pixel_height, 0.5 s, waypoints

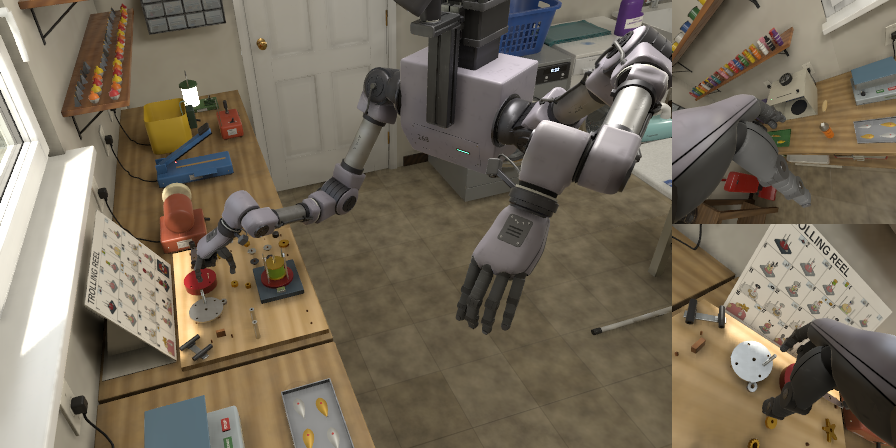R -409 996 1168, -2 100 1, -98 -1 -21, 51, tips 15 3 124, 25 93 126, 5 44 74, -11 40 66, -27 38 59. L 186 571 589, 0 100 0, 69 0 72, 96, tips 15 12 123, 26 -105 124, 5 -106 125, -16 -106 122, -40 -102 103. Base. Camera 1127, -4 59 81, 100 7 0

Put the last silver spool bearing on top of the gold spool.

R217278106500544501472t500520484i498480484m500500500r500500500l500500500 L489293556 B500500500
